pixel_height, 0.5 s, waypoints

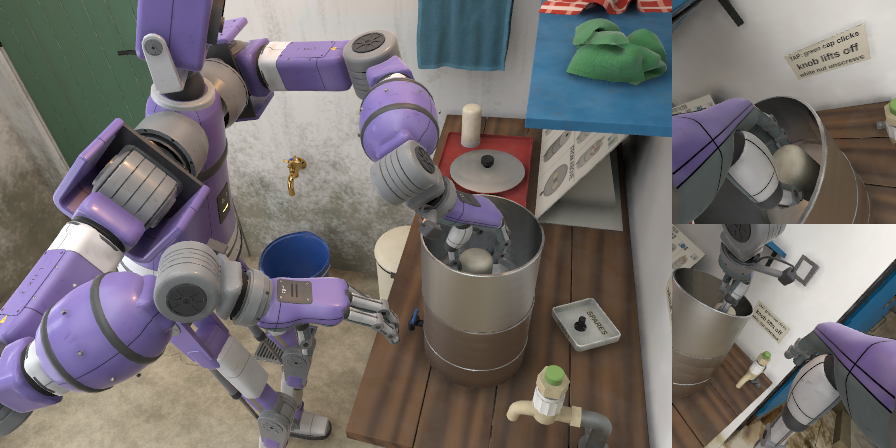R -56 571 427, 31 95 2, 95 -31 7, 96, tips 15 -12 123, 21 106 124, 4 106 125, -13 107 122. L 144 634 602, 1 100 1, -96 1 -28, 43, tips 14 -17 124, 23 -76 125, 6 -75 125, -10 -43 56. Base. Camera 921, -8 66 75, 99 12 0

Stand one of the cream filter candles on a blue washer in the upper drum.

R346334350 L474262278500499500485t503471493i498514497m500513496r500500500 B500500500
